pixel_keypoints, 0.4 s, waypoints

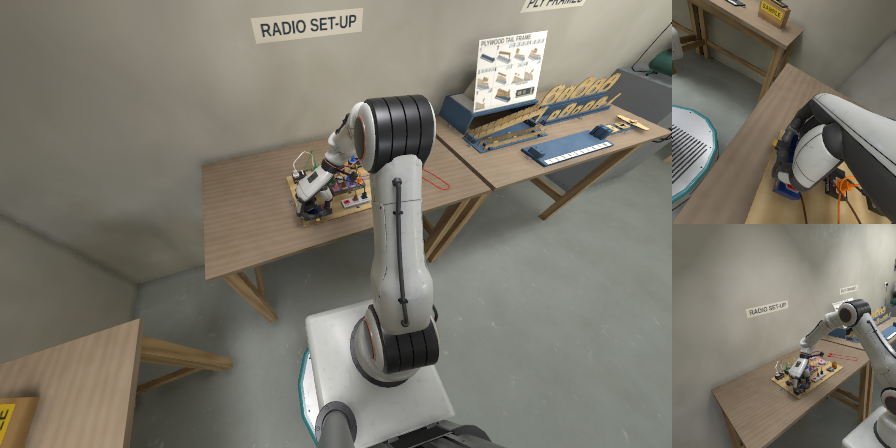R -76 -26 860, 7 71 70, -94 28 -19, 3, tips 25 48 155, 26 82 157, 9 63 93, -14 60 83, -30 58 75. Base. Camera 715, 0 -58 -81

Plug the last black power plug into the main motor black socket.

R475453508481489506478491509t500504499i501495498m500500500r500499500l500501499 B500500500
